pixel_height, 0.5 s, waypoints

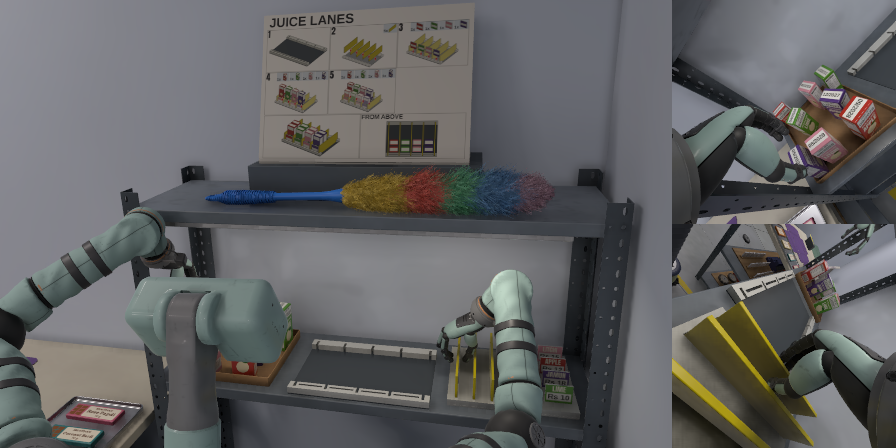R 232 613 1033, 6 97 25, -97 0 24, 17, tips 13 24 104, 18 54 105, 3 55 105. L -336 467 1061, 0 100 0, -25 0 -97, 48, tips 12 -9 104, 17 -70 105, 4 -70 105. Base. Camera 648, -1 29 96, 100 4 0

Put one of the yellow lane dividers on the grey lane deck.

R457356034500500500483t500508500i500491500m500490500 L184297180500500500501t500500500i500500500 B500500500
